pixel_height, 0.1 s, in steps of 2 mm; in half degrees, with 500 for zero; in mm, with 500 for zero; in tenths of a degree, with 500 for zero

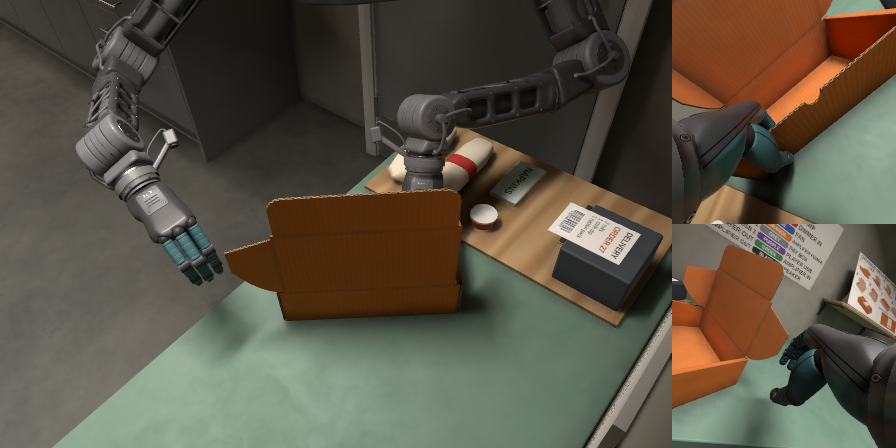R -245 653 531, 35 90 -26, 49 -42 -77, 40, tips 15 19 125, 21 74 125, 4 74 126, -12 74 121. L 67 771 643, 0 100 4, 13 -4 99, 0, tips 16 -37 124, 21 -49 125, 5 -48 123, -13 -47 122. Base. Camera 1608, -6 74 67, 100 8 0

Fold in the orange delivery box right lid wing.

R211269477500501499499t500500500i500499500m500500501r500500500 L411246413501500499500t504464482i498521489m499504497r500500499 B500500500
